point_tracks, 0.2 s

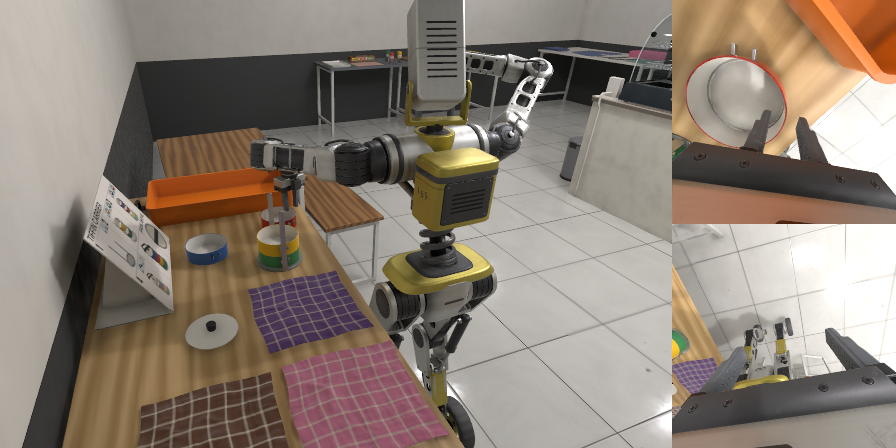R 329 -339 1439, 0 88 48, 93 -18 32, 110. L -169 -69 1601, 0 88 48, 68 -35 64, 36. Base. Camera 760, 0 -88 -48
0: (436.7, 85.2, 1.382)
1: (416.0, 124.1, 1.418)
2: (449.2, 120.1, 1.460)
10: (288.2, 174.5, 1.544)
11: (295.4, 202.1, 1.619)
12: (284.3, 206.9, 1.583)
base: (0.000, 0.000, 0.000)

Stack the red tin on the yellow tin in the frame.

10: (288.7, 179.6, 1.554)
11: (295.5, 206.8, 1.628)
12: (285.1, 211.5, 1.594)
